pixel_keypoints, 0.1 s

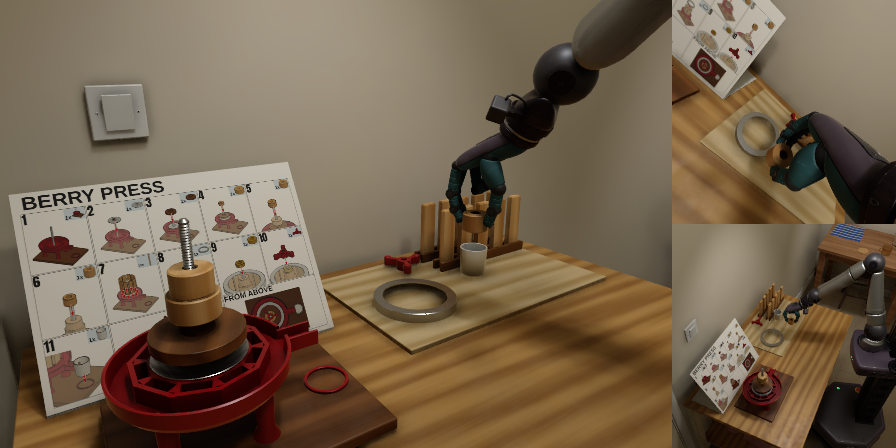R 216 -13 743, 3 96 29, -62 -21 75, 31, tips 15 22 124, 23 68 126, 6 68 125, -10 42 56, -22 42 51. Base. Camera 402, -3 -96 -29

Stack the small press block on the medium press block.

R611352443618479452598472439t500512498i499495499m500493498r500500500l500500500 B500500500
